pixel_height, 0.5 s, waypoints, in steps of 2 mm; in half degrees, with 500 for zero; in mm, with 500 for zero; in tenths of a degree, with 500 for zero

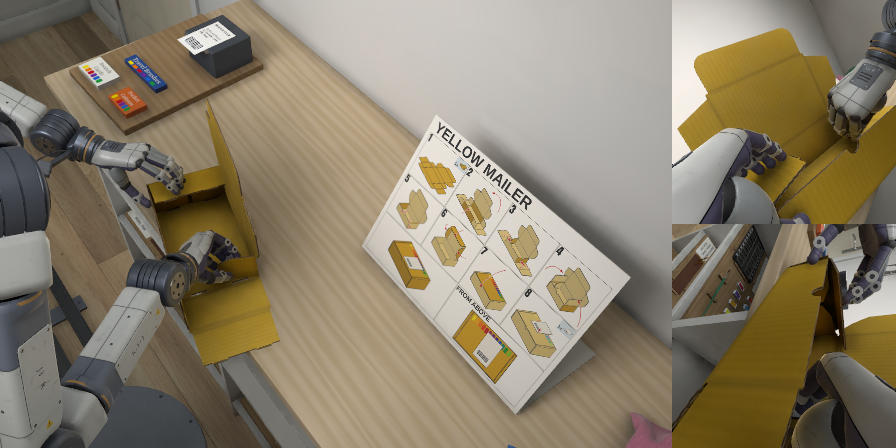R -205 1024 742, 58 78 21, -31 -3 95, 0, tips 14 35 123, 21 47 125, 4 45 125, -12 45 120, -27 48 109. L -346 979 888, 52 81 -27, -83 56 5, 62, tips 19 -20 124, 21 -97 125, 4 -97 125, -13 -97 122, -28 -96 107. Base. Camera 1907, 0 77 64, 100 0 0

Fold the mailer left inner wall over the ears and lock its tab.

R225273436498500503500t507537480i498477488m502490494r502497500l501500500 L158199458504517507499t499499501i499500500m500501501r500500500l500498500 B500501500
